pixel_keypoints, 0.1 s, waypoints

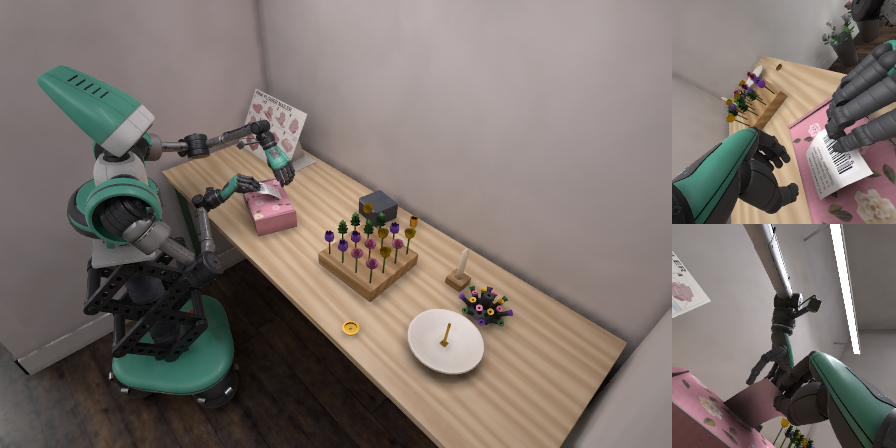R -310 -146 1559, 93 13 34, 28 -86 -43, 0, tips 16 40 124, 21 51 125, 5 50 126, -12 47 121, -28 49 109. L -221 -172 1590, 13 71 70, -54 -54 65, 30, tips 15 -24 125, 21 -69 126, 4 -69 125, -12 -70 122, -28 -72 109. Base. Camera 1026, -1 -77 -64

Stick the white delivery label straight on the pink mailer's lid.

R389438504419451505421441502t501509497i499493497m500495497r500501501l500501500 L437397500441430500447439500t500500500i500502500m500500501r500500500l500499500 B501500500
